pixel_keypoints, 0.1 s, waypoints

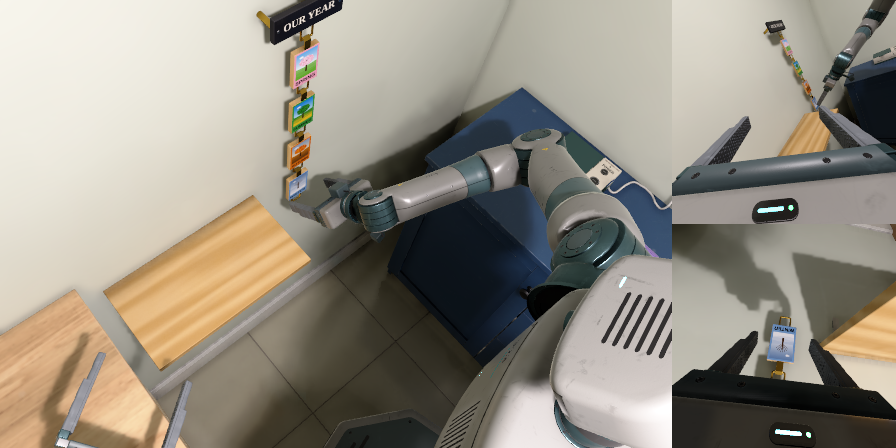R -57 -69 1371, -55 -17 82, -74 55 -38, 96. L -301 237 900, 18 -81 55, 87 40 30, 128. Base. Camera 2062, 9 -48 -87

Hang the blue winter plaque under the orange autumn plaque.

R515485489504453490468493490 L278844500 B500499500
